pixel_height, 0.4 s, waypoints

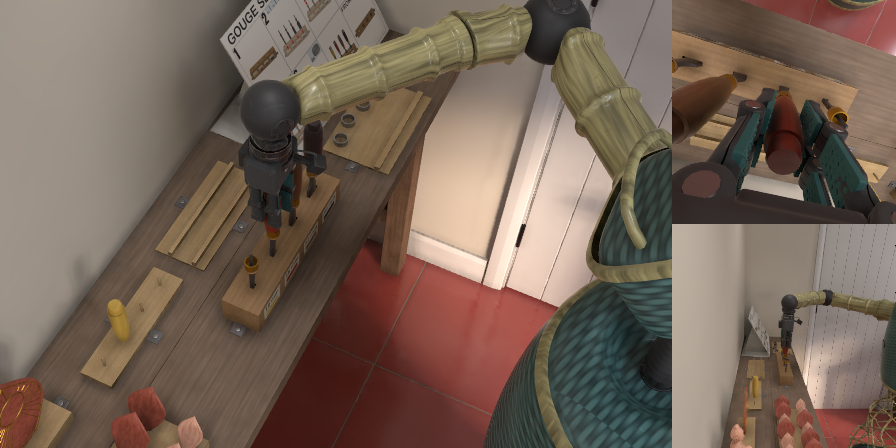R -62 1306 966, -1 100 0, -42 -1 -91, 27. Base. Camera 1497, 3 81 58, 100 -3 0

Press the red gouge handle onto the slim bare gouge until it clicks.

R271206191500500500517 B500500500
